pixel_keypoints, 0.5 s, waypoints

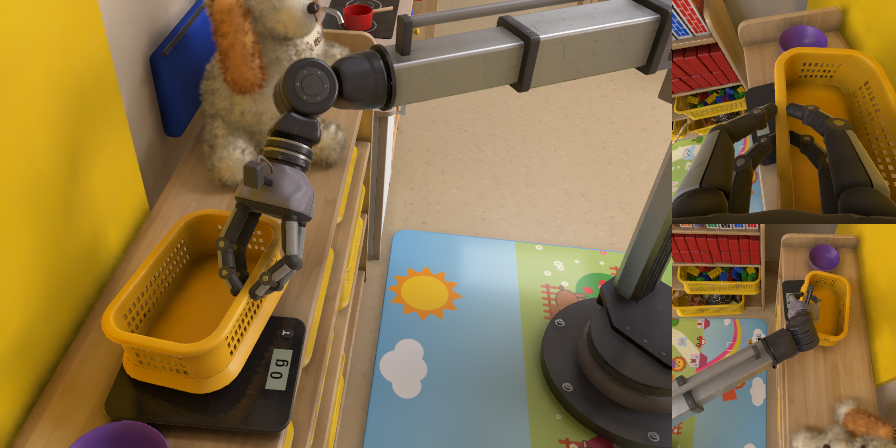R -101 75 753, -26 96 -8, -94 -23 27, 7, tips 19 -13 146, 18 10 147, -18 8 146, -18 -5 145. Camera 1397, 0 -76 -65

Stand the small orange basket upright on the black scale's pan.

R421462481422614480405612472t500521489i500466478m500469482r500526484
